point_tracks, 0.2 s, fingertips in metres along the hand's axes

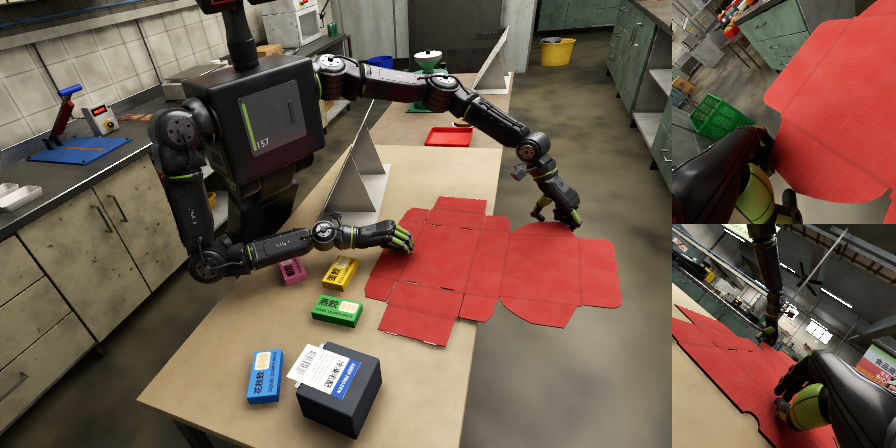R 185 62 1037, 77 54 34, 64 -62 -46, 1, tips 15 41 122, 21 57 126, 4 57 126, -12 57 122, -28 60 110. L 579 7 1034, 8 79 61, -67 -41 62, 28, tips 17 -18 106, 16 -77 108, 6 -44 74, -10 -40 66, -22 -39 60. Base. Camera 1455, -14 -82 -56
0: (370.7, 222.2, 0.996)
1: (400.9, 248.5, 1.042)
2: (406.4, 243.9, 1.033)
3 thumb: (0.015, 0.041, 0.122)
4 index: (0.021, 0.057, 0.126)
5 middle: (0.004, 0.057, 0.126)
6 ring: (-0.012, 0.057, 0.122)
7 little: (-0.028, 0.060, 0.110)
10: (563.5, 187.7, 0.961)
11: (542.0, 221.9, 1.049)
12: (560.1, 229.3, 1.019)
13 thumb: (0.017, -0.018, 0.106)
14 index: (0.016, -0.077, 0.108)
15 middle: (0.006, -0.044, 0.074)
16 ring: (-0.010, -0.040, 0.066)
17 little: (-0.022, -0.039, 0.060)
base: (0.000, 0.000, 0.000)

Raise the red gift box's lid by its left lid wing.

0: (371.0, 226.3, 1.003)
1: (395.8, 256.5, 1.057)
2: (410.7, 244.7, 1.032)
3 thumb: (0.015, 0.007, 0.127)
4 index: (0.021, 0.057, 0.125)
6 ring: (-0.013, 0.057, 0.122)
10: (566.1, 178.9, 0.944)
11: (541.8, 214.1, 1.031)
12: (560.2, 220.8, 1.007)
13 thumb: (0.016, -0.017, 0.106)
14 index: (0.017, -0.074, 0.107)
15 middle: (0.007, -0.044, 0.074)
17 little: (-0.021, -0.039, 0.060)
